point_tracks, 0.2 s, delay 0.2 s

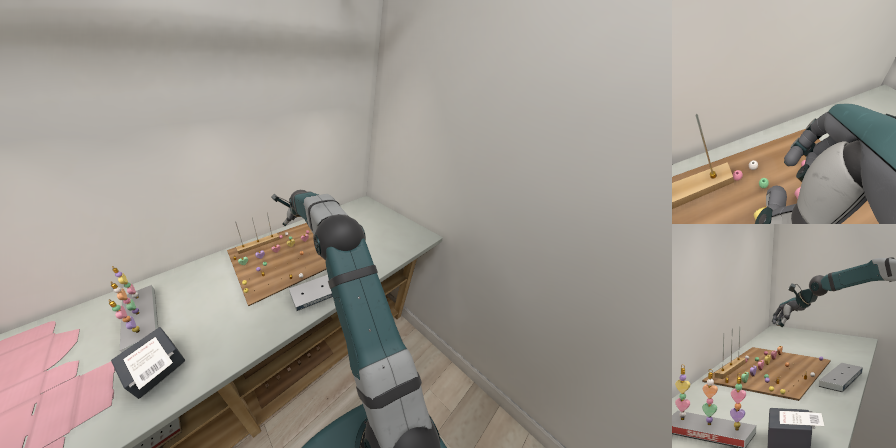R -207 -11 966, -53 64 56, 29 -49 83, 14, tips 17 27 106, 17 69 108, 6 43 74. Base. Camera 717, 0 -82 -57
0: (299.2, 201.2, 0.899)
1: (285.1, 222.3, 0.952)
2: (288.7, 218.5, 0.980)
3: (0.017, 0.027, 0.106)
4: (0.017, 0.069, 0.108)
5: (0.006, 0.043, 0.074)
base: (0.000, 0.000, 0.000)

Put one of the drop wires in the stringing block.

0: (281.5, 199.3, 0.899)
1: (273.0, 223.9, 0.950)
2: (275.0, 219.9, 0.976)
3: (0.017, 0.028, 0.106)
4: (0.018, 0.063, 0.106)
5: (0.006, 0.044, 0.073)
